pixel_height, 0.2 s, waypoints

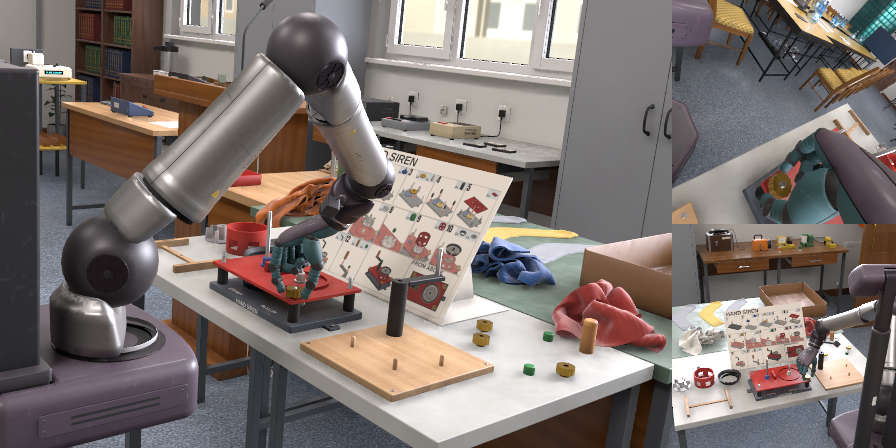R -37 426 1312, 0 100 0, -93 0 36, 19, tips 23 24 124, 15 72 125, 6 43 74, -10 40 66, -21 39 59. Base. Camera 489, 2 23 97, 100 -8 0

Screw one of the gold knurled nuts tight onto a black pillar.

R294287063500500501502t492498500i500500500m500500499r500500499l500500500 B501500501
